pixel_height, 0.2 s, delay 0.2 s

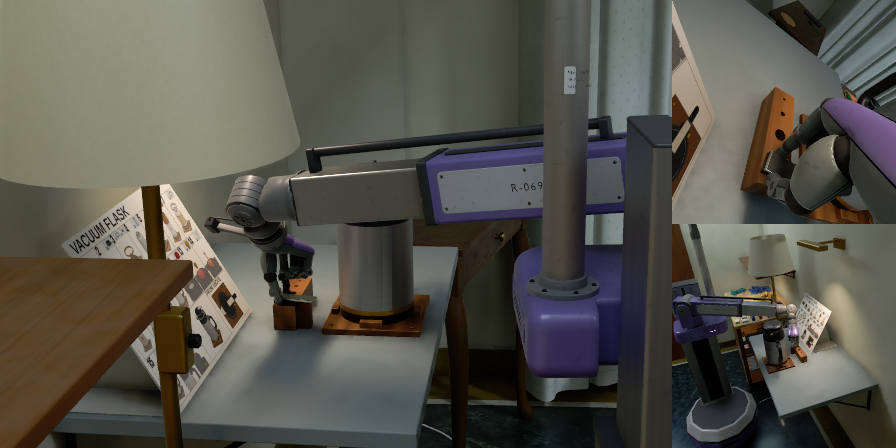R -118 632 1726, 1 100 1, 44 -1 90, 3, tips 15 31 121, 17 65 123, 7 33 78, -8 29 71, -16 30 61. Base. Camera 694, -1 28 96, 100 4 0

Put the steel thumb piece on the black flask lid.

R282284078499497501497t503521491i502476493m500499495r500499495l500501497
